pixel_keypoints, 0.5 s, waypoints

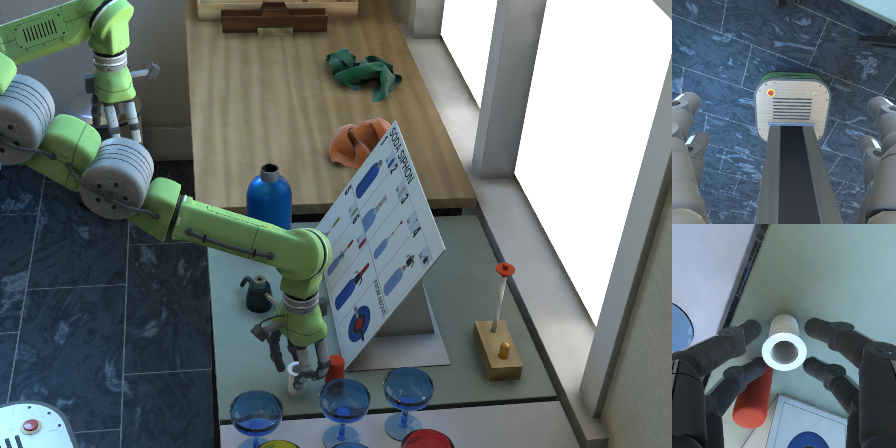R -66 250 1705, -5 81 58, -60 -49 63, 33, tips 18 -25 146, 18 24 146, -18 24 146, -18 -24 146. L -416 -167 1876, -5 81 58, 45 54 -71, 126, tips 18 74 147, 18 -74 147, -18 -74 147, -18 74 147. Base. Camera 1997, 5 -81 -58

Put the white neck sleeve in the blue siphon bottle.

R463636500467723504456706497t500511500i500488500m500488500r500512500 L277284500293396500271341500
